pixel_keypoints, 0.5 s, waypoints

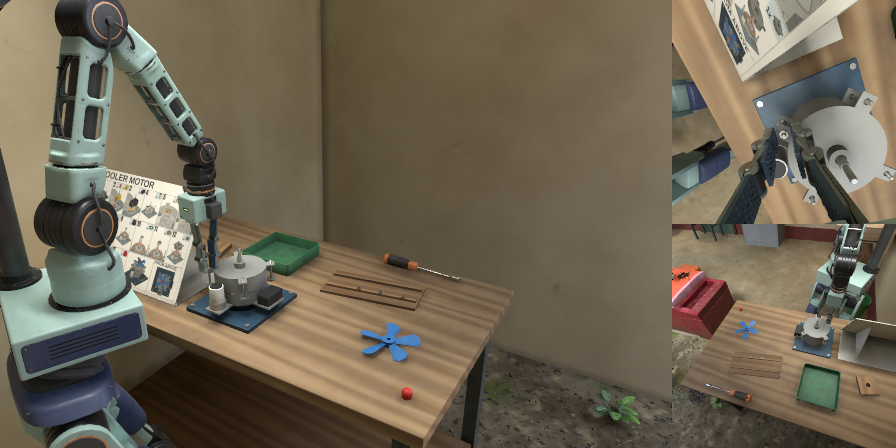R -312 93 1346, 0 92 39, 62 -30 72, 20. Base. Camera 742, 0 -92 -39

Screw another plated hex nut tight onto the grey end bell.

R382449486380523486391515488
